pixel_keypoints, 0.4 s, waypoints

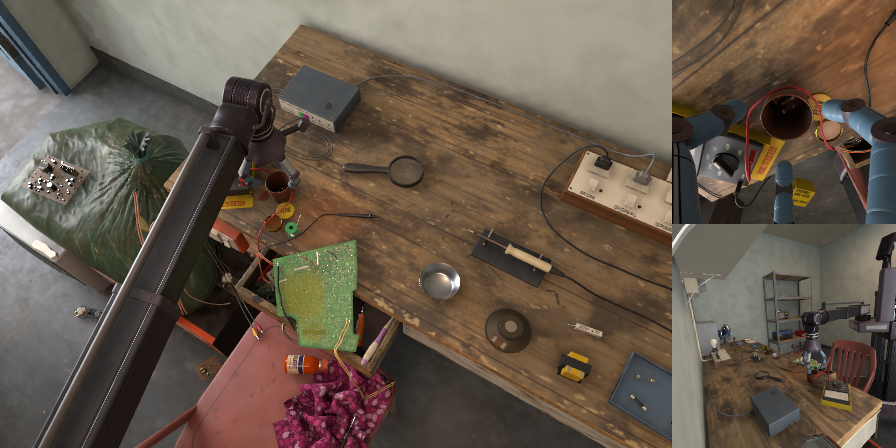R -135 -112 1174, 10 46 88, -8 89 -45, 77, tips 0 -46 146, 40 23 146, -40 23 146. Camera 1059, -10 -46 -88

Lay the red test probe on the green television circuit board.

R431390529444408527438465526t500500500i500500500m500500500
